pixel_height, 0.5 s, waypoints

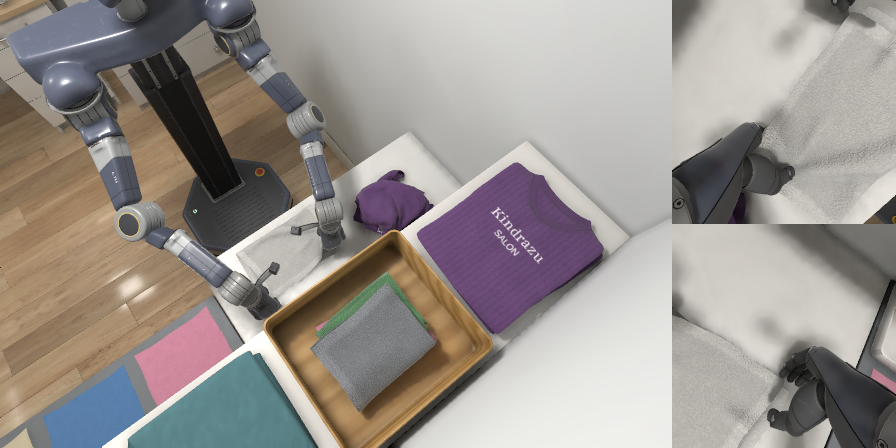R -215 1239 265, -20 85 48, 59 50 -64, 48, tips 15 15 124, 21 78 125, 4 79 125, -12 79 122, -28 81 109. L -51 1250 472, -25 79 56, -32 -61 72, 0, tips 17 -41 124, 22 -57 126, 4 -54 125, -12 -49 122, -28 -51 109. Base. Camera 1286, 0 93 37, 100 0 0

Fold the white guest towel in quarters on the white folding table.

R266294054498500500508t500496500i500504500m500503500r500504500l500503500 L321231036t500482492i498514494m500505498r500500500l500500500 B500500500
